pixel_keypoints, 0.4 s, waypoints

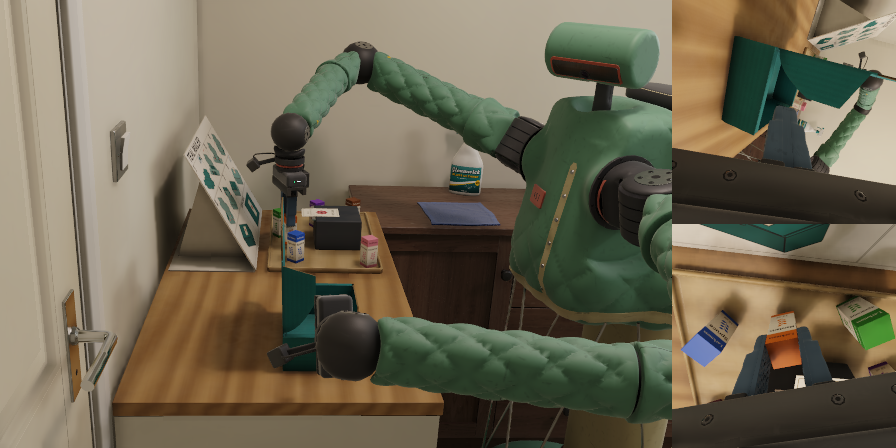R -113 -13 1721, -4 94 33, -38 -32 86, 27. L -21 160 1116, -19 4 98, -3 -100 3, 0. Camera 647, 4 -94 -33

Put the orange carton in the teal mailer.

R456373476457453477451446474 L501666500
